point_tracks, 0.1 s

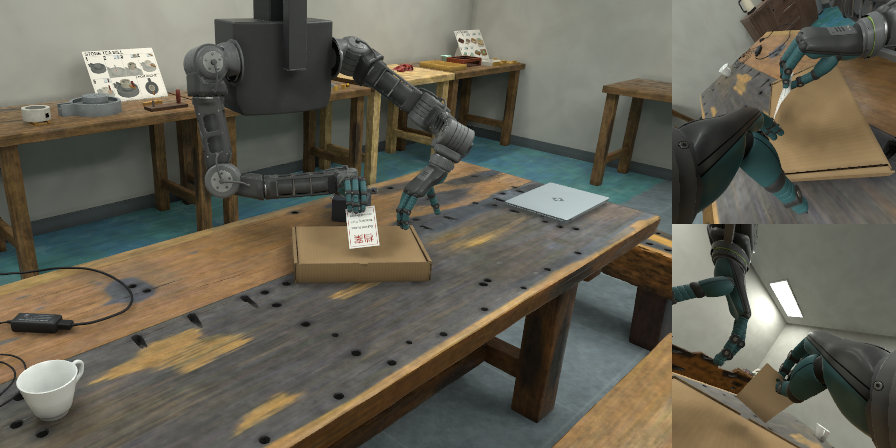R 62 -36 1589, 6 79 -62, 7 -62 -78, 0, tips 16 42 123, 21 54 124, 3 51 125, -12 50 121. L 216 -20 1588, 9 89 44, 89 -27 38, 96, tips 15 10 124, 21 -104 125, 5 -104 125, -12 -105 121. Base. Camera 711, 3 -93 -38
0: (355.4, 175.1, 1.663)
1: (358.7, 211.7, 1.597)
2: (359.5, 206.8, 1.581)
3: (0.016, 0.042, 0.123)
4: (0.021, 0.054, 0.124)
5: (0.003, 0.051, 0.125)
6: (-0.012, 0.050, 0.121)
10: (417.0, 172.5, 1.535)
11: (436.6, 209.5, 1.610)
12: (399.3, 221.5, 1.566)
13: (0.015, 0.010, 0.124)
14: (0.021, -0.104, 0.125)
15: (0.005, -0.104, 0.125)
16: (-0.012, -0.105, 0.121)
base: (0.000, 0.000, 0.000)

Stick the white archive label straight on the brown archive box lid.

0: (354.9, 176.3, 1.660)
1: (358.3, 213.0, 1.594)
2: (359.1, 208.1, 1.578)
3: (0.015, 0.049, 0.121)
4: (0.021, 0.050, 0.122)
5: (0.005, 0.048, 0.123)
10: (417.0, 172.5, 1.536)
11: (436.5, 209.5, 1.611)
12: (399.4, 221.4, 1.567)
13: (0.016, 0.010, 0.124)
